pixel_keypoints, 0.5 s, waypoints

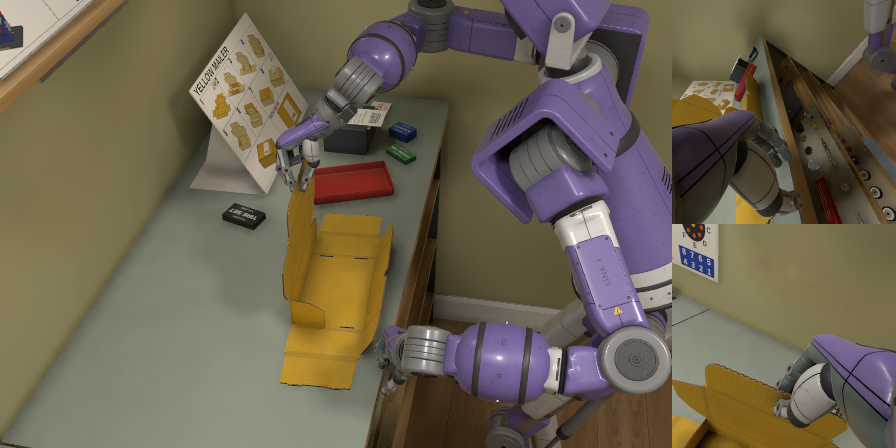R -72 -72 1490, -3 92 38, -99 -9 15, 0, tips 13 37 124, 22 49 125, 5 50 125, -10 43 56. L 90 265 1414, -35 70 62, -8 64 -77, 38, tips 15 -20 124, 24 -73 125, 6 -73 126, -10 -40 66. Base. Camera 1921, -4 -79 -61

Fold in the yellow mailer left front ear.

R460349502465444502455443502t503524490i498490496m500490494r500500500 L570639527542722525544682527t500500500i500500500m500500500r500500500 B500500500
